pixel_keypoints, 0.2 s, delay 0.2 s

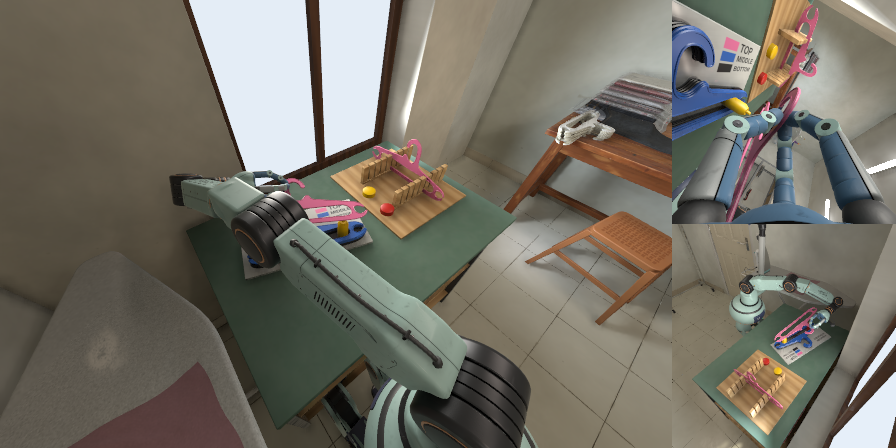R -157 -114 741, 87 -11 49, 29 -69 -66, 1, tips 0 -10 147, 5 5 146, -6 5 146. Base. Camera 668, 0 -66 -75

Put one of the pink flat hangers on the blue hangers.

R409457532449455522449451530t500514493i486490490m515490490 B500500500
